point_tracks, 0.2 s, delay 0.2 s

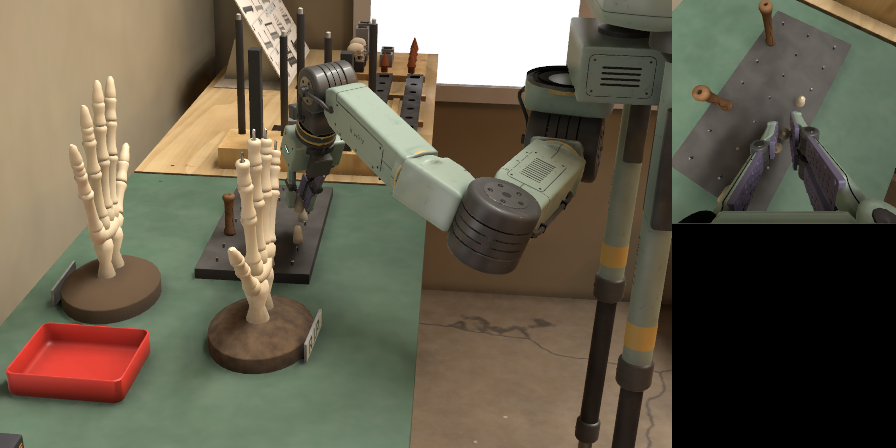R -61 -46 1602, -20 63 75, 92 -15 37, 14. Base. Camera 1491, 1 -92 -40
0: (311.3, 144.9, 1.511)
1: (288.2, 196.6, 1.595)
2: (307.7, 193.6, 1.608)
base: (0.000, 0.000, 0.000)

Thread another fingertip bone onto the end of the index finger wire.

0: (301.7, 101.9, 1.434)
1: (278.6, 157.5, 1.519)
2: (294.5, 154.2, 1.531)
